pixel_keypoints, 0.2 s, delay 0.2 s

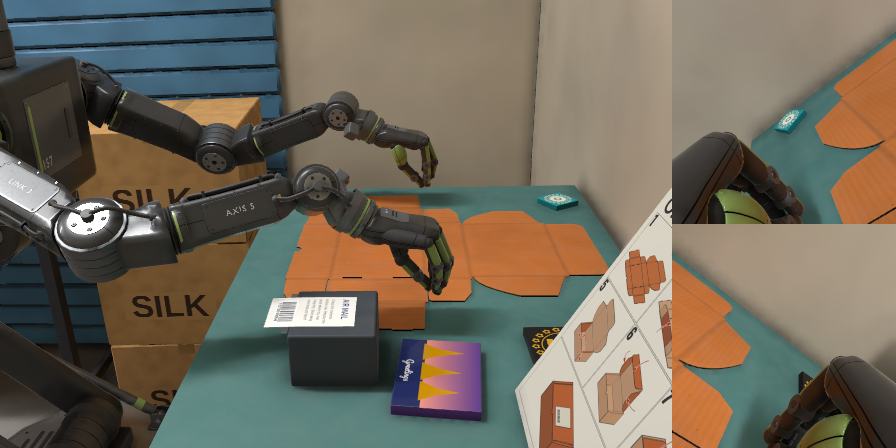R 142 82 1007, 39 87 32, 92 -33 -23, 0, tips 14 39 123, 22 48 125, 4 50 125, -12 51 122, -28 52 109. L 181 -90 1420, 39 87 31, -92 33 22, 0, tips 15 -41 124, 21 -51 126, 4 -50 125, -12 -51 122, -28 -53 109. Base. Camera 1297, -5 -93 -38

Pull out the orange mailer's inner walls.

R568494510591602508603596508t501503499i500501500m500500500r500501500l500500500 L567369506582450506594443506t501497499i500503499m500501500r500499500l500500500 B500500500
